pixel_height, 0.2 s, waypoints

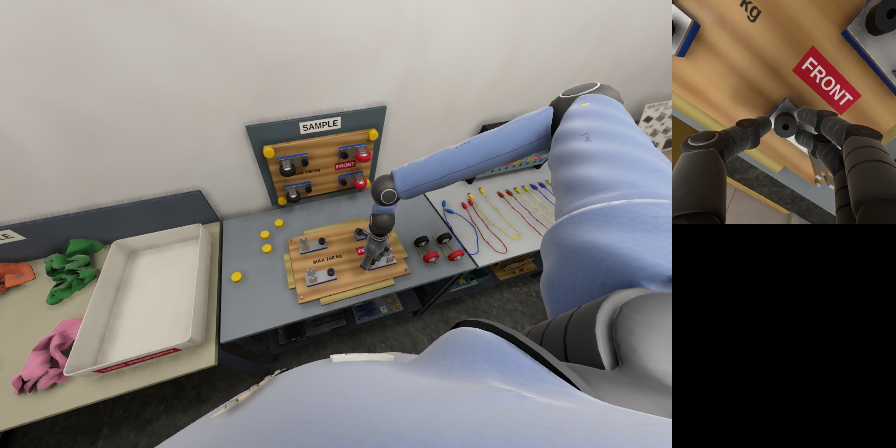R 140 793 428, 0 100 1, 61 -1 79, 29, tips 0 -26 176, 15 25 178, -15 25 178. Camera 856, 0 79 61, 100 0 0

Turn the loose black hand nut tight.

R371260061500458500499t500500500i500500500m500500500
